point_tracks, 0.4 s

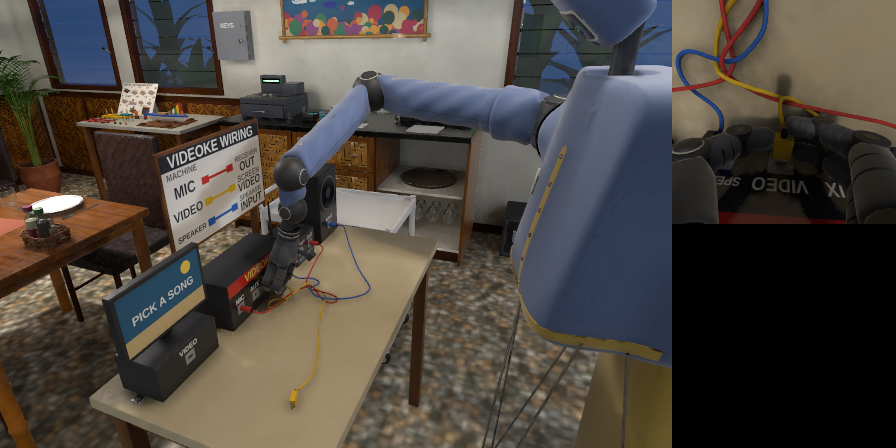R -164 184 1309, -19 85 49, -36 41 -84, 12, tips 0 -20 158, 15 10 159, -15 18 160. Base. Camera 747, -3 -91 -42
0: (284.5, 252.4, 1.250)
1: (281.5, 283.1, 1.323)
2: (276.4, 288.7, 1.296)
3: (0.000, -0.020, 0.158)
4: (0.015, 0.010, 0.159)
5: (-0.015, 0.018, 0.160)
base: (0.000, 0.000, 0.000)

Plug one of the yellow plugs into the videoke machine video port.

0: (282.0, 251.9, 1.253)
1: (278.2, 283.6, 1.321)
2: (275.0, 287.1, 1.304)
3: (0.000, -0.013, 0.155)
4: (0.015, 0.004, 0.157)
5: (-0.015, 0.013, 0.158)
